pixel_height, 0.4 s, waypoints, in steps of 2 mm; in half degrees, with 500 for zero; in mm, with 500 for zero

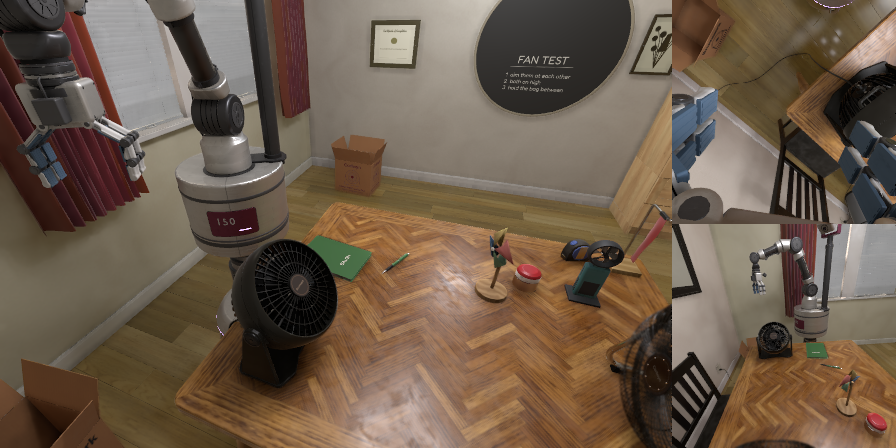R -420 233 517, 0 100 0, 98 0 18, 120. Camera 1421, -1 54 84, 100 1 0

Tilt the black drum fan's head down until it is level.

R106198574500500500501
